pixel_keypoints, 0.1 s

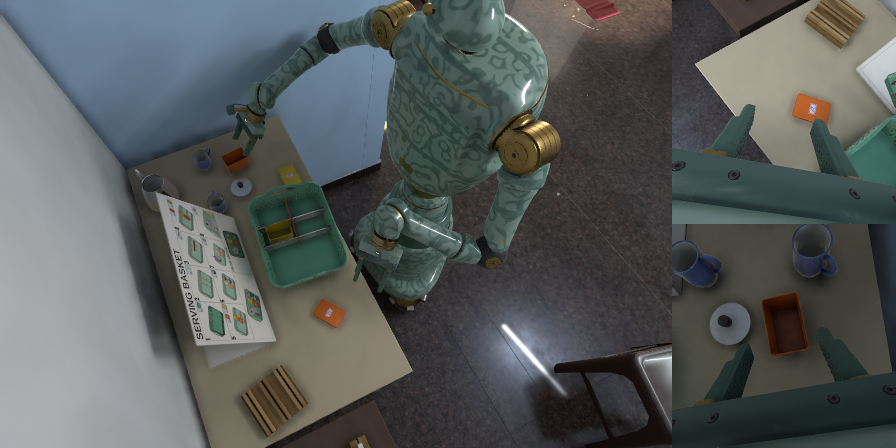R -331 -278 1482, -47 63 61, -53 -76 37, 71. L 90 160 1171, -27 86 43, -91 -37 18, 62. Base. Camera 1310, 0 -44 -90

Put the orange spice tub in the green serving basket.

R417340499411394500399367500 B500500500
